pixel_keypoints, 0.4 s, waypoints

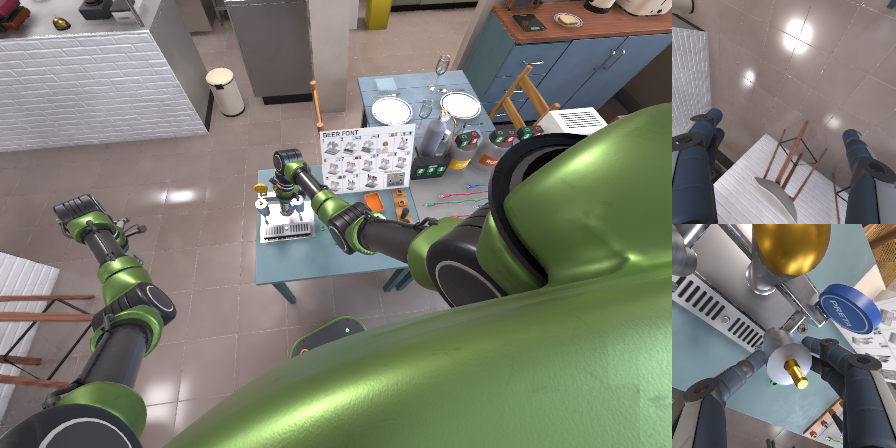R -156 -90 1001, 15 23 96, 52 -84 12, 39, tips 0 -28 144, 12 27 147, -12 29 147. L -687 60 833, -35 10 93, 36 93 3, 126, tips 0 75 145, 12 -74 147, -12 -74 147. Base. Head -27 63. Camera 1816, 0 -45 -89

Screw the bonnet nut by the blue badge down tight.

R448443510457468507465463494t500518494i500484495m500482495 L278523498304555498287495498 B500500499 E499500
